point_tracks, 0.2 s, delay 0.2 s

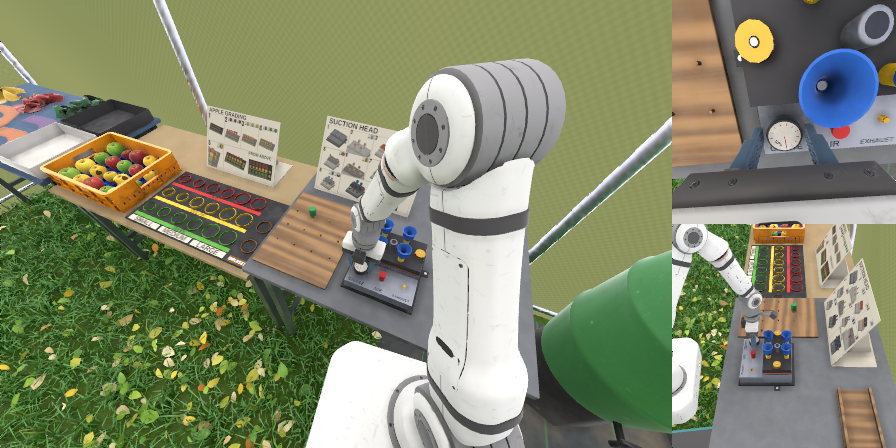R 77 127 756, 0 65 76, 91 31 -26, 53. Base. Camera 737, 0 -64 -76
0: (363.3, 241.2, 0.664)
1: (348.9, 260.3, 0.765)
2: (371.2, 268.6, 0.746)
base: (0.000, 0.000, 0.000)

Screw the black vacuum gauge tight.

0: (363.3, 241.4, 0.664)
1: (351.1, 261.2, 0.764)
2: (369.0, 268.0, 0.748)
